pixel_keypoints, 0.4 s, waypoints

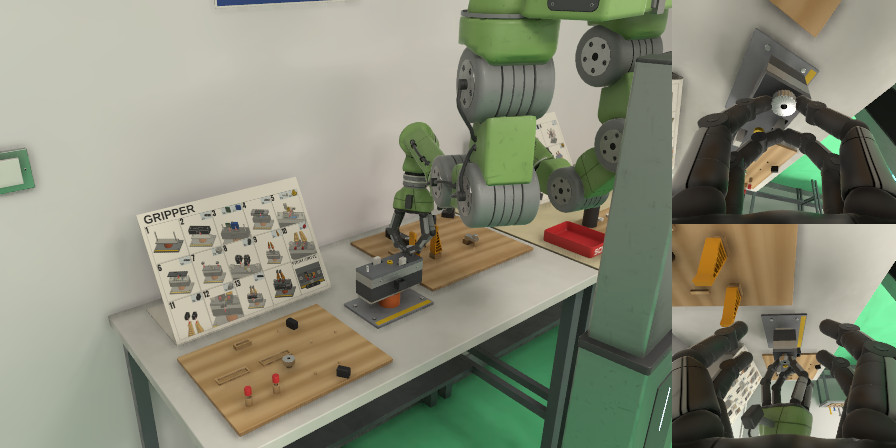R 309 -31 1507, -35 93 11, 60 31 -74, 72, tips 19 -44 146, 18 44 146, -18 44 146, -18 -44 146. L 176 58 1426, -6 98 21, 92 14 -37, 19, tips 19 17 147, 18 -18 147, -18 -6 142, -18 6 142. Base. Camera 762, -2 -92 -40

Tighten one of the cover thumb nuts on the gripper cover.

R638414500606472502635490498t500500500m500500500r500500500 L576460500582536499563532499t500502500i500499500m500498500r500502500 B500500500
